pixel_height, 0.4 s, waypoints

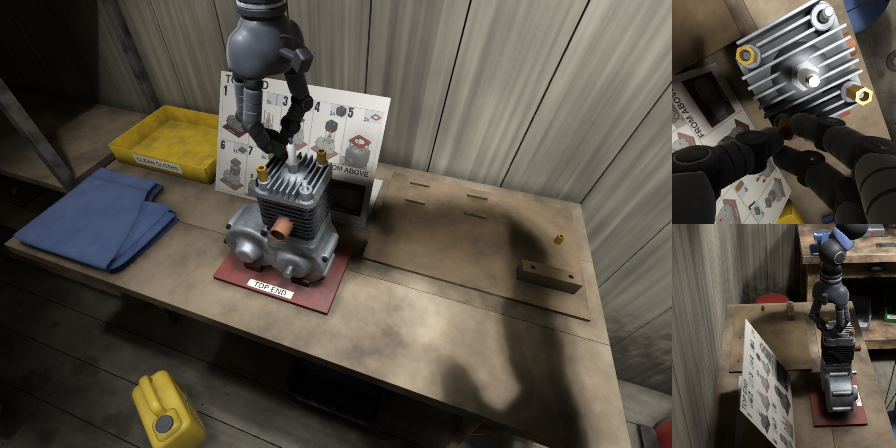R -94 304 474, -1 100 -1, -76 -1 -65, 0, tips 0 -12 176, 15 14 178, -15 1 174. Base. Camera 606, 0 74 68, 100 0 0

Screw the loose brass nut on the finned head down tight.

R282136302499598499500t500522489i500480491m500491496 B500500500
